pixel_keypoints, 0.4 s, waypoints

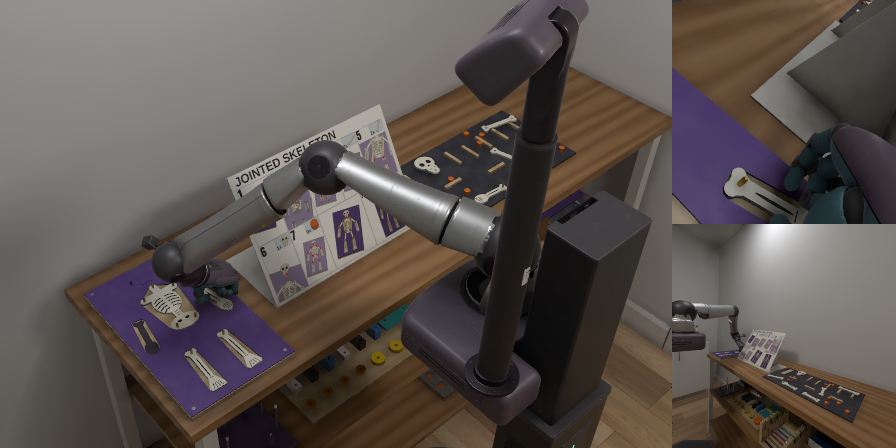R -260 156 1854, -6 72 70, 65 -50 57, 11, tips 18 29 107, 17 66 108, 6 43 74, -10 40 66, -22 39 59. Base. Camera 1364, 0 -75 -66

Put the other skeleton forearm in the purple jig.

R388526465384595464397579467t500500500i500500500m500501500r500500499l500500500 B500500500
